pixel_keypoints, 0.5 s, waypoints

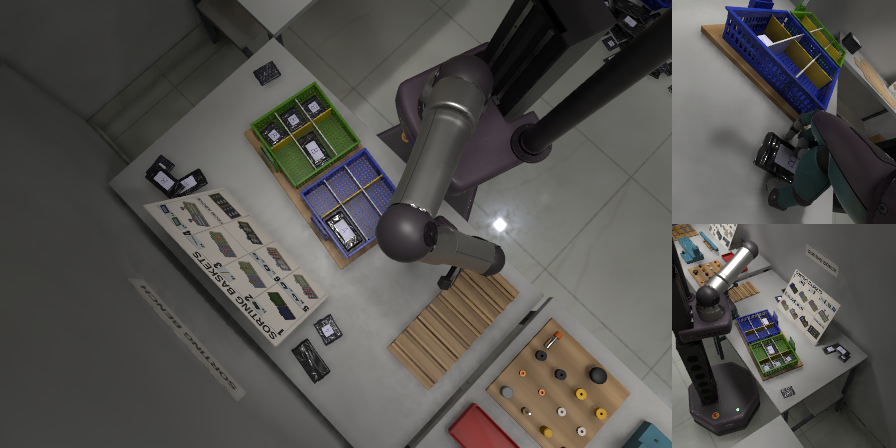R 248 46 1213, 0 16 99, -72 -68 11, 41, tips 15 8 117, 15 85 118, 6 44 74, -10 40 66, -22 39 60. Base. Camera 1972, 0 -16 -99

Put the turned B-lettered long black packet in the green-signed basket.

R598515513595534512581515511t500507490i501492490m499500500r500500500l501500499 B499500500
